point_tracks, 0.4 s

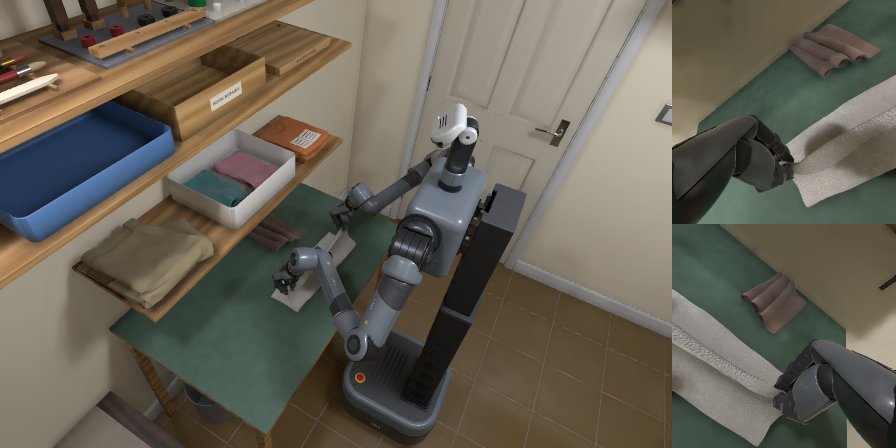R 20 15 1771, 10 77 62, -84 -27 47, 0, tips 16 34 123, 24 49 124, 6 49 125, -13 48 121. L -166 228 1541, 13 76 64, 89 20 -42, 0, tips 16 -40 123, 24 -57 125, 6 -56 125, -13 -48 121. Base. Camera 1365, 7 -70 -71
0: (337.0, 203.5, 1.696)
1: (341.9, 227.2, 1.766)
2: (337.8, 225.9, 1.776)
3: (0.016, 0.034, 0.123)
4: (0.024, 0.049, 0.124)
5: (0.006, 0.049, 0.125)
6: (-0.013, 0.048, 0.121)
10: (282.5, 262.7, 1.465)
11: (291.6, 286.5, 1.537)
12: (287.0, 285.0, 1.545)
13: (0.016, -0.040, 0.123)
14: (0.024, -0.057, 0.125)
15: (0.006, -0.056, 0.125)
16: (-0.013, -0.048, 0.121)
base: (0.000, 0.000, 0.000)

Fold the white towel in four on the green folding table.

0: (329.3, 204.6, 1.726)
1: (335.5, 228.0, 1.793)
2: (331.6, 226.9, 1.803)
3: (0.021, 0.065, 0.109)
4: (0.022, 0.028, 0.115)
5: (0.006, 0.038, 0.119)
10: (274.0, 262.2, 1.496)
11: (284.3, 285.9, 1.565)
12: (279.9, 284.6, 1.574)
13: (0.022, -0.072, 0.107)
14: (0.022, -0.036, 0.115)
15: (0.006, -0.044, 0.119)
